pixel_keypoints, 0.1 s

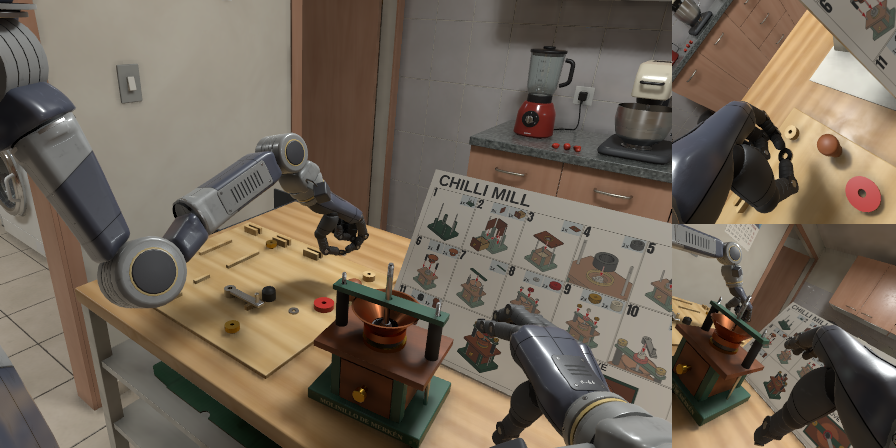R 172 166 527, -19 43 88, 3 -90 44, 96, tips 15 -12 123, 21 106 124, 4 106 125, -13 107 122, -28 104 102. L 11 59 938, -3 91 41, -89 16 -43, 5, tips 17 -32 106, 18 -61 108, 6 -44 64, -10 -42 57, -22 -41 53. Base. Camera 1392, 3 -92 -40

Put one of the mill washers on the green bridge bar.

R723697500663815500651649500 L508453443501547445509544444t500497499i500504499m500500500r500500500l500500500
